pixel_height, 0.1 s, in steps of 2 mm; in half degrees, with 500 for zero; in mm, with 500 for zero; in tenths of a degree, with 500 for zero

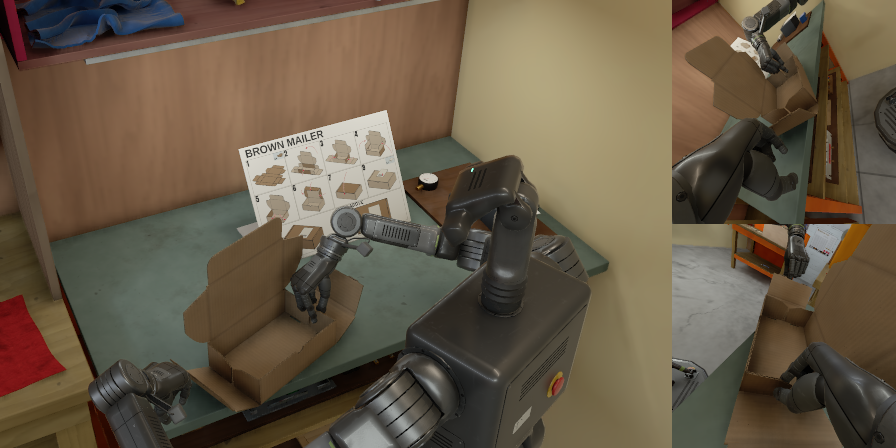R -13 1203 1281, 9 97 -24, -85 -6 -53, 0, tips 15 38 124, 17 50 125, 6 45 63, -10 43 55, -22 42 50. L -269 1167 986, -3 99 14, -46 11 -88, 19, tips 15 -23 124, 16 -70 126, 6 -43 74, -10 -40 66, -21 -39 60. Base. Camera 2097, 2 59 80, 100 -3 0

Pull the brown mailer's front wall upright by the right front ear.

R315319443500501498501t507524491i503478490m500500500r500500500l501500500 L180402464498500501499t500500500i500500500m500499500r500500500l500500499 B500500500
